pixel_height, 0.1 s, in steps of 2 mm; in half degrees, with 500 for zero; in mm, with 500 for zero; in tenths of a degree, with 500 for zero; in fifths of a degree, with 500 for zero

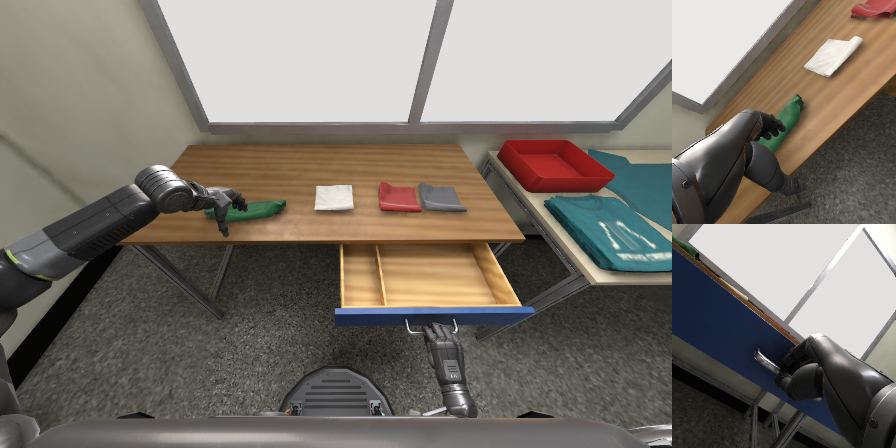R 258 687 183, 1 67 74, -2 -74 67, 1, tips 15 42 123, 20 57 126, 4 58 125, -13 60 122, -28 56 109. L -290 475 429, 0 100 0, -21 0 -98, 83, tips 15 2 125, 21 -96 126, 4 -95 125, -12 -96 122, -28 -97 106. Base. Head 0 49. Camera 1446, 0 76 66, 100 0 0

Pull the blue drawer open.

R426335380500500501499t504530483i500481492m501492496r501495498l501497499 L234219485500500500501t500500500i500500500m500500500r500500500l500500500 B500500500
